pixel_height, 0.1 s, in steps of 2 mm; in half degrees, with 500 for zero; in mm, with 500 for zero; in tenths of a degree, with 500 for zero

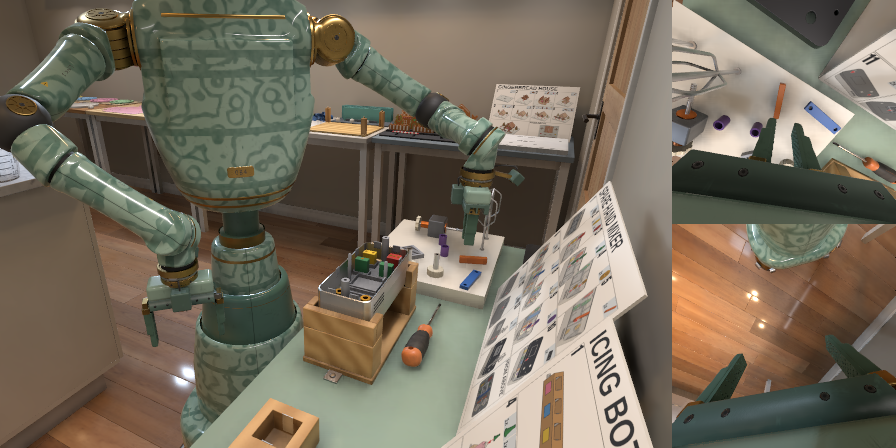R -281 509 680, 0 100 0, 96 0 29, 110. L 290 384 854, -1 100 0, -16 -1 -99, 23. Base. Camera 1283, 0 38 92, 100 0 0

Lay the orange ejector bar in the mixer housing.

R188332387 L469243439500500500501 B500500500
